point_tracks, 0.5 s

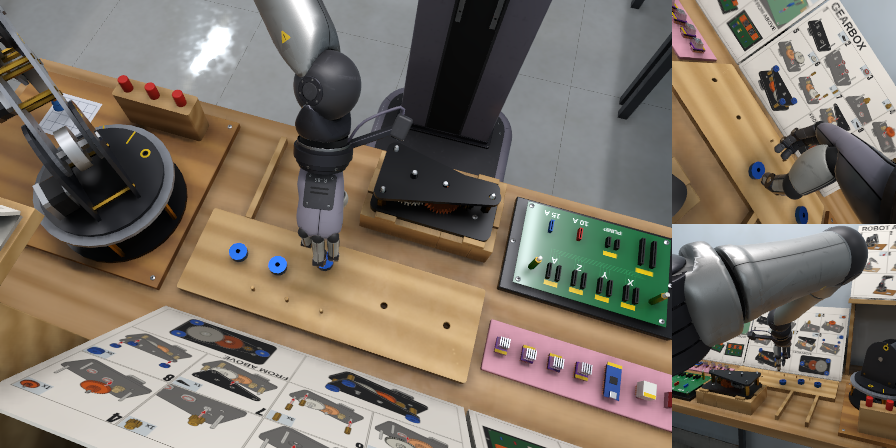R -7 18 624, 2 41 91, -15 90 -40, 28, tips 13 19 104, 20 59 105, 5 60 105, -9 34 55. Base. Camera 661, -2 -42 -91
0: (326.1, 193.6, 0.514)
1: (332.2, 220.1, 0.633)
2: (326.6, 254.5, 0.614)
3: (0.013, 0.019, 0.104)
4: (0.020, 0.059, 0.105)
5: (0.005, 0.060, 0.105)
6: (-0.009, 0.034, 0.055)
base: (0.000, 0.000, 0.000)

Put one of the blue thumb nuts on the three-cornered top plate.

0: (318.5, 214.1, 0.548)
1: (325.0, 235.4, 0.667)
2: (320.5, 270.3, 0.646)
3: (0.013, 0.018, 0.105)
4: (0.020, 0.060, 0.105)
5: (0.005, 0.062, 0.105)
6: (-0.008, 0.034, 0.055)
